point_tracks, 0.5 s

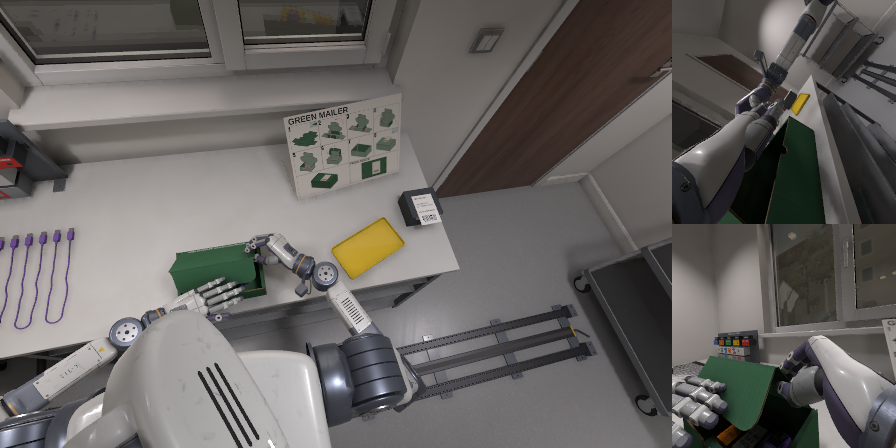R -242 80 916, -94 15 31, -24 -93 -27, 0, tips 12 37 123, 20 51 125, 4 51 124, -12 51 122, -28 50 109. L -340 222 934, 26 -7 96, -89 36 27, 30, tips 55 -104 74, 27 -143 97, 4 -154 102, -16 -139 104, -39 -122 86. Base. Camera 1793, 12 -43 -89
0: (286.4, 246.4, 0.879)
1: (248.8, 255.1, 0.919)
2: (246.5, 248.5, 0.913)
3: (0.012, 0.037, 0.123)
4: (0.020, 0.051, 0.125)
5: (0.004, 0.051, 0.124)
6: (-0.012, 0.051, 0.122)
7: (-0.028, 0.050, 0.109)
10: (184.9, 315.9, 0.818)
11: (207.8, 304.0, 0.940)
12: (221.7, 298.9, 0.927)
13: (0.055, -0.104, 0.074)
14: (0.027, -0.143, 0.097)
15: (0.004, -0.154, 0.102)
16: (-0.016, -0.139, 0.104)
17: (-0.039, -0.122, 0.086)
base: (0.000, 0.000, 0.000)

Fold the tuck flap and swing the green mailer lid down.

0: (287.8, 264.5, 0.892)
1: (250.7, 266.9, 0.935)
2: (248.1, 261.6, 0.925)
3: (0.010, 0.071, 0.105)
4: (0.019, 0.030, 0.113)
5: (0.005, 0.038, 0.117)
6: (-0.011, 0.045, 0.120)
7: (-0.027, 0.050, 0.109)
10: (187.6, 319.6, 0.841)
11: (210.1, 319.5, 0.958)
12: (224.1, 312.2, 0.949)
14: (0.027, -0.144, 0.097)
16: (-0.018, -0.144, 0.098)
17: (-0.041, -0.123, 0.083)
